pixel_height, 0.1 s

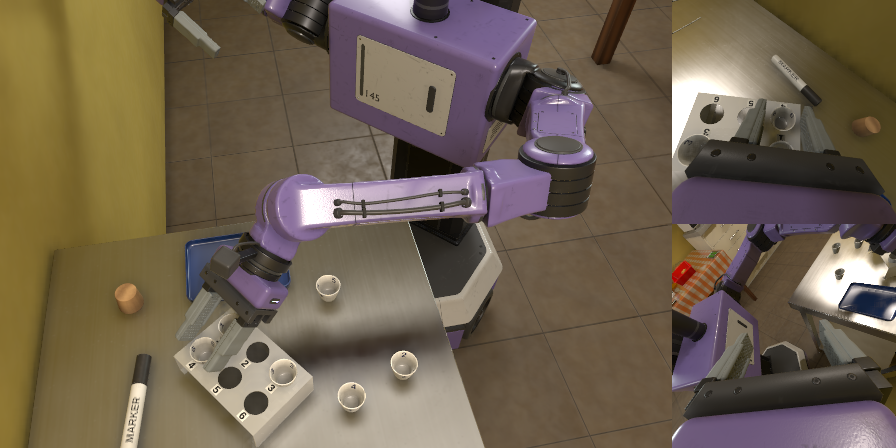R -152 502 784, 74 53 -42, -60 23 -76, 94. L -169 676 349, -56 62 -55, -70 0 72, 49. Camera 737, 0 78 63, 100 0 0

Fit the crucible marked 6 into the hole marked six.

R234024235 L201345061500500500481
